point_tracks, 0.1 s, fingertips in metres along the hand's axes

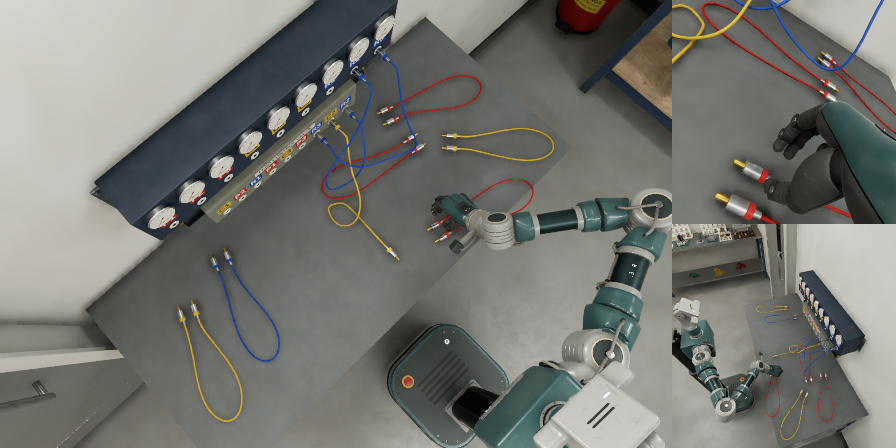R 298 -17 1309, -11 25 96, -51 -84 16, 28, tips 15 25 125, 24 68 125, 7 68 126, -10 40 66, -22 39 59. Base. Camera 1322, 0 -22 -97
0: (456.6, 205.0, 1.194)
1: (446.0, 224.3, 1.306)
2: (436.5, 209.9, 1.313)
3 thumb: (0.015, 0.025, 0.125)
4 index: (0.024, 0.068, 0.125)
5 middle: (0.007, 0.068, 0.126)
6 ring: (-0.010, 0.040, 0.066)
7 little: (-0.022, 0.039, 0.059)
base: (0.000, 0.000, 0.000)

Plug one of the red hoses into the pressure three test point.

0: (450.8, 208.2, 1.212)
1: (441.0, 227.0, 1.324)
2: (431.4, 212.1, 1.332)
3 thumb: (0.015, 0.024, 0.125)
4 index: (0.024, 0.069, 0.125)
5 middle: (0.007, 0.069, 0.126)
7 little: (-0.021, 0.039, 0.059)
